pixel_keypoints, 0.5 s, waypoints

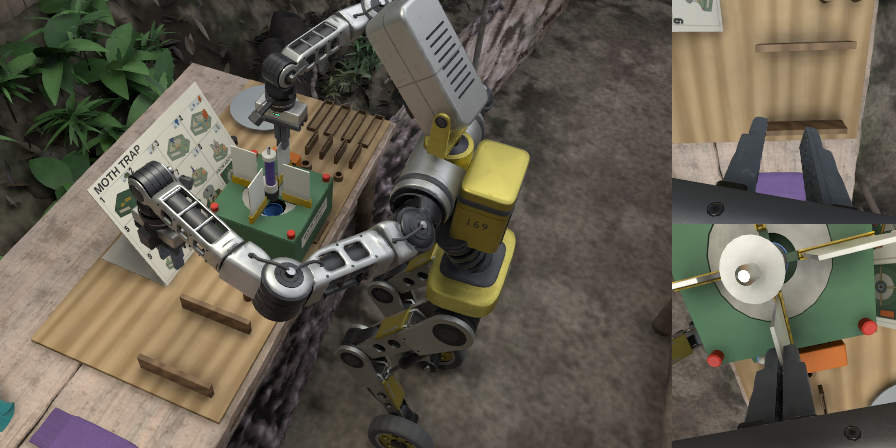R -127 -193 1532, -3 65 76, -92 -32 23, 2. L -320 65 1252, -3 65 76, 79 49 -38, 29. Base. Camera 1289, 3 -65 -76

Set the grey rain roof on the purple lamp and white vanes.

R443311493452374492439368494 L325488500344558500327539500 B500500500
